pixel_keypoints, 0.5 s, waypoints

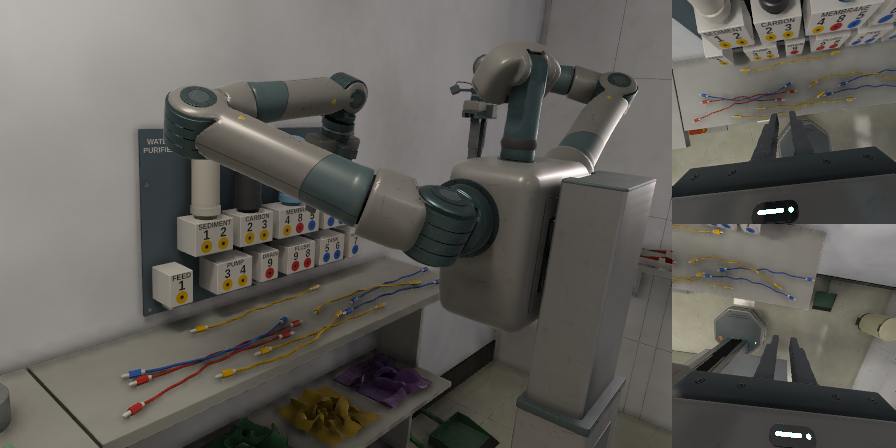R 407 -192 1550, -7 97 24, 66 -14 74, 21. L -44 -41 1182, -25 88 41, 66 -15 73, 21. Camera 590, 6 -97 -25

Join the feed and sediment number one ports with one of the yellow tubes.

R641340500633402500639401500 L485400495478472497464475497
